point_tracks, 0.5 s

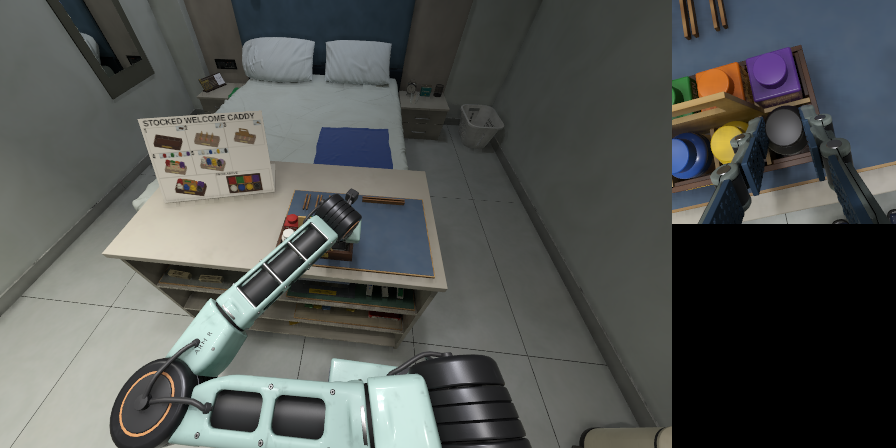R 18 36 733, 5 17 98, 99 9 -7, 32. Base. Camera 1463, 0 -64 -76
0: (339.7, 229.3, 0.615)
1: (332.2, 234.3, 0.735)
2: (349.8, 235.9, 0.732)
base: (0.000, 0.000, 0.000)

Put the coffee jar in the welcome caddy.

0: (339.7, 231.0, 0.621)
1: (337.6, 236.2, 0.739)
2: (344.3, 236.8, 0.738)
